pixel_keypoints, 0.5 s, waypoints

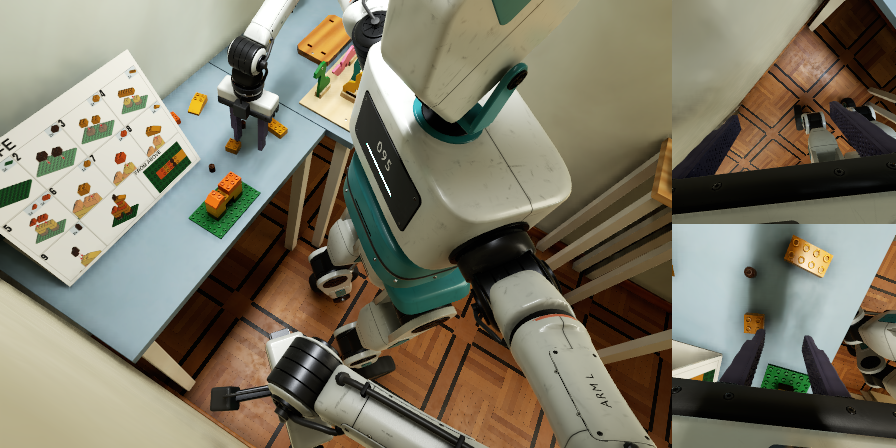R -218 -214 1057, -16 47 87, 92 38 -4, 53. L -70 270 637, -16 47 87, -33 -86 40, 128. Base. Camera 927, 16 -47 -87

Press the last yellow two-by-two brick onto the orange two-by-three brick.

R393321529384363526410377527 L460749501441691501468839500 B500500500
